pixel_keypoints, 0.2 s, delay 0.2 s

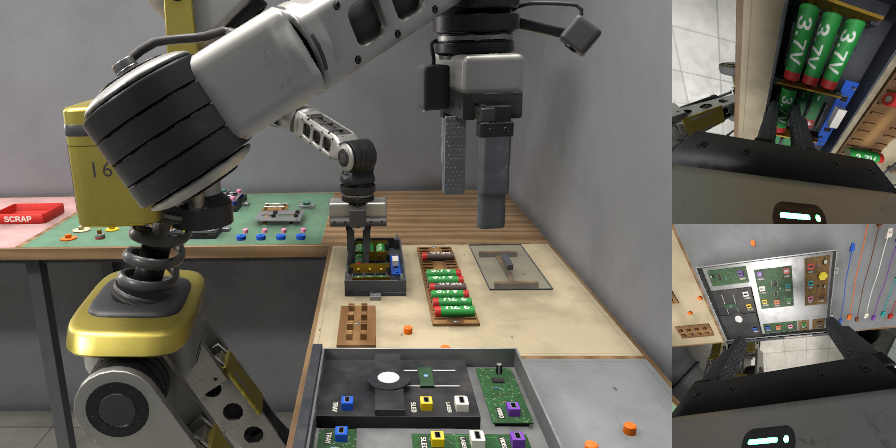R 118 -25 562, 3 96 27, 7 27 -96, 110. L 46 69 1285, 3 96 28, 100 -1 -6, 17. Base. Camera 449, -3 -96 -27

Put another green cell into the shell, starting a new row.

R636247500 L521457498535543498509544499 B500500500
